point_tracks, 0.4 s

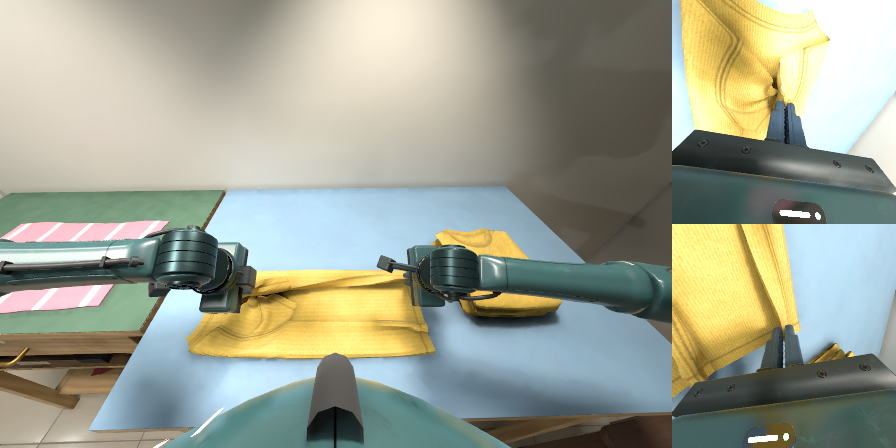R 170 128 544, -1 29 96, -1 -96 29, 5. L -186 131 481, -1 42 91, -2 -91 42, 3. Base. Head 0 41. Camera 625, 0 -75 -66
0: (428.5, 273.8, 0.429)
1: (408.7, 283.4, 0.540)
2: (407.6, 272.4, 0.547)
10: (218.9, 273.5, 0.372)
11: (245.5, 280.9, 0.486)
12: (244.0, 292.2, 0.476)
base: (0.000, 0.000, 0.000)
head: (-0.002, 0.721)

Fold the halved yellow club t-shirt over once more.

0: (429.9, 283.8, 0.424)
1: (409.5, 290.7, 0.536)
2: (408.4, 278.6, 0.543)
10: (217.8, 300.5, 0.367)
11: (244.9, 301.4, 0.481)
12: (243.5, 312.0, 0.472)
